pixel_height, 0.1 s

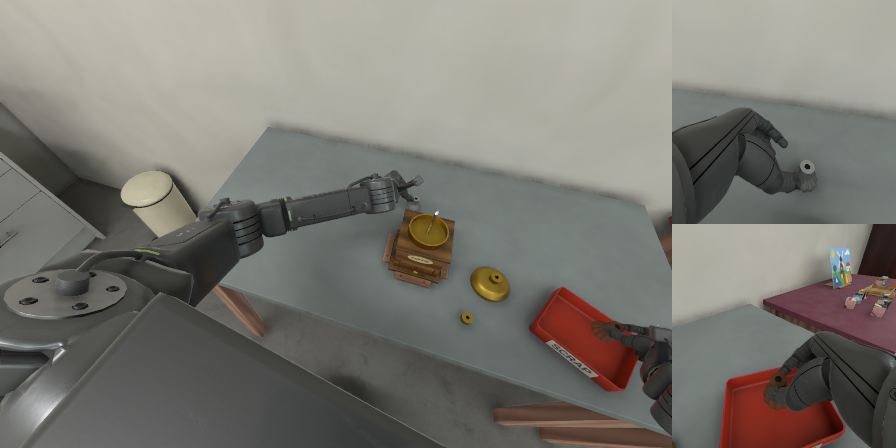R 510 521 140, -8 77 63, 99 0 12, 7, tips 13 26 104, 13 53 105, 6 38 53, -9 36 47, -19 35 43. L 192 556 509, 66 74 14, 20 0 -98, 22, tips 13 -15 105, 13 -63 106, 5 -36 63, -8 -34 55, -18 -33 50. Base. Camera 626, 0 81 58, 100 0 0

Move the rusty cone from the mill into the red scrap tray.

R602337059500507500493t501512496i502488496m500500501r500500500l500500500 L406191069500500500499t500500500i500500500m500500500r500500500l500500499 B500500500
